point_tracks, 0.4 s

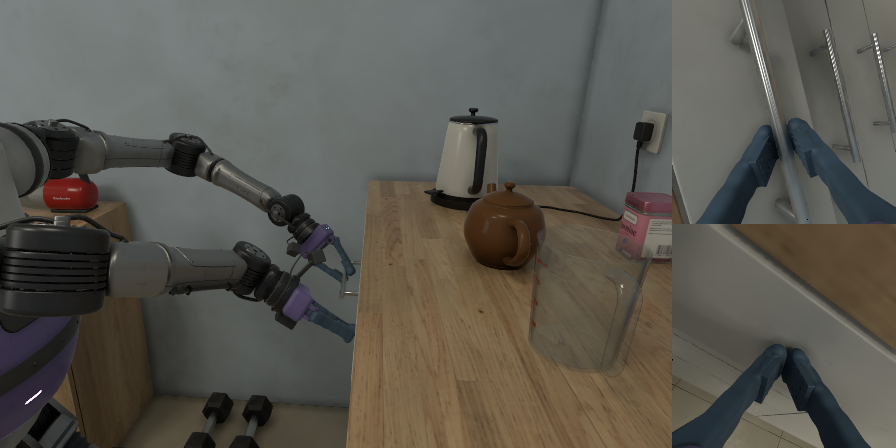R 20 187 794, 83 54 14, 13 6 -99, 0. L 23 115 1057, 68 71 -18, -65 70 30, 8. Camera 1248, 1 -95 -33
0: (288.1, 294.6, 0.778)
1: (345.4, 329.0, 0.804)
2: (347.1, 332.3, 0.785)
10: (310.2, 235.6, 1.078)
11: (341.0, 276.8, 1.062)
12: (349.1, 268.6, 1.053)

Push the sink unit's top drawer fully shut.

0: (313.9, 296.6, 0.773)
1: (370.8, 330.7, 0.800)
2: (373.3, 334.2, 0.780)
10: (326.2, 235.9, 1.074)
11: (358.5, 276.1, 1.056)
12: (364.3, 270.4, 1.050)
